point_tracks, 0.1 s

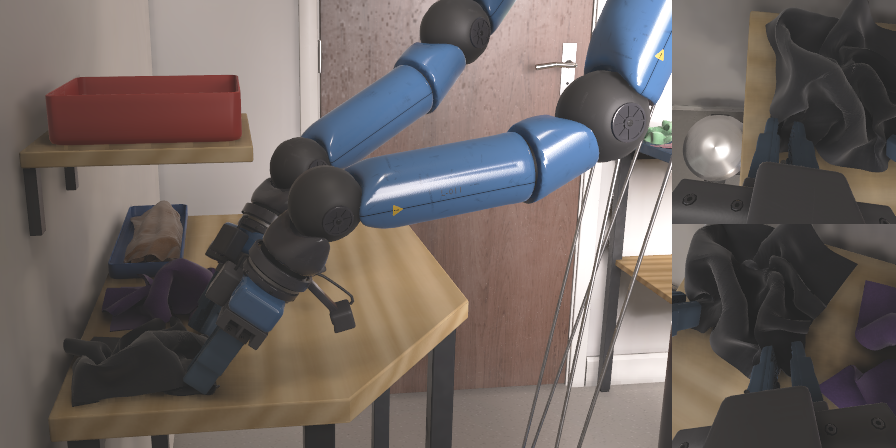R -152 121 1003, -48 86 -19, -65 -20 73, 17. L -139 155 879, -58 78 22, 1 -26 96, 14. Base. Camera 402, 0 -96 -27
0: (257.5, 238.0, 1.026)
1: (215.8, 329.1, 0.990)
2: (198.9, 320.1, 1.017)
10: (266.1, 283.3, 0.853)
11: (204.1, 364.9, 0.895)
12: (198.9, 378.9, 0.863)
base: (0.000, 0.000, 0.000)

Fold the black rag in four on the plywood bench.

0: (256.4, 239.6, 1.030)
1: (213.9, 330.0, 0.995)
2: (200.3, 322.8, 1.017)
10: (266.1, 287.3, 0.852)
11: (204.4, 370.3, 0.893)
12: (200.0, 382.3, 0.865)
